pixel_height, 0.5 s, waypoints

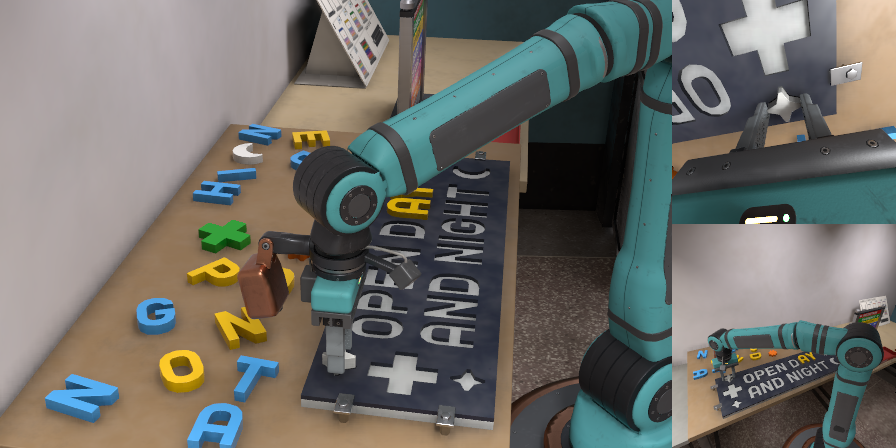R 2 678 937, 0 100 0, -19 0 -98, 41. Base. Camera 718, 0 47 88, 100 0 0

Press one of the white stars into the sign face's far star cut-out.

R339351037500500500490
